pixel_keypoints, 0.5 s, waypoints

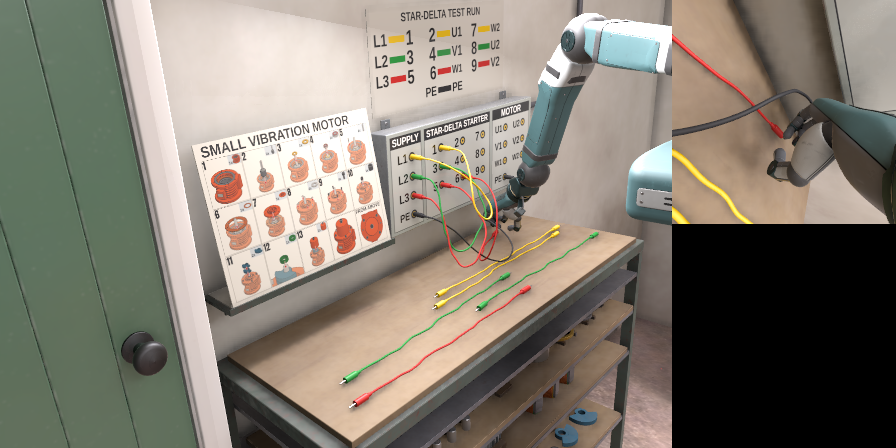R 481 16 1568, 37 74 56, -70 -17 70, 10, tips 18 29 106, 18 65 108, 6 43 74. Camera 1472, -9 -94 -33

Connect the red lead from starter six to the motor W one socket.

R651461513665510511653506515t500500500i500500500m500500500
